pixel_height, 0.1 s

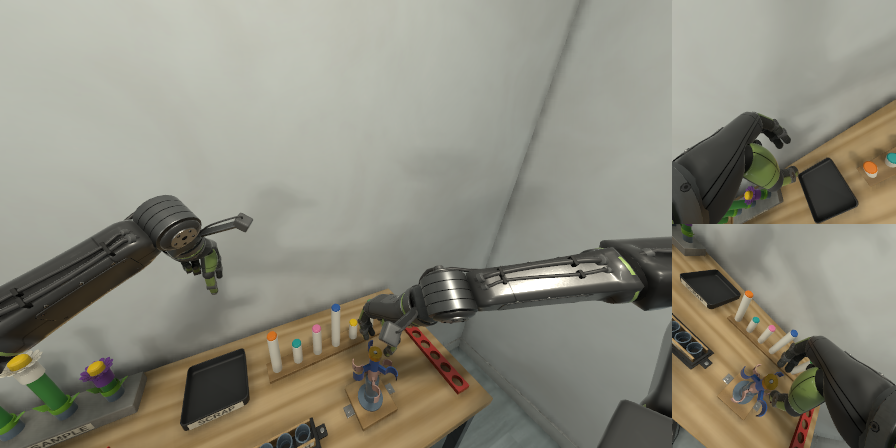R 90 436 324, 0 100 -2, -60 2 80, 37, tips 15 21 124, 24 73 125, 6 73 125, -10 40 66, -21 39 60. L -277 339 403, 0 100 0, 40 0 -92, 36, tips 15 -21 124, 24 -72 125, 6 -73 125, -10 -40 66, -21 -39 60. Base. Camera 670, 0 44 90, 100 0 0

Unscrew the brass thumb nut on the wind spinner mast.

R376341230500500500499t500500500i500500500m500500500r500500500l500501500 L213280331500500500501t500500500i500500500m501500500r500499500l500500500
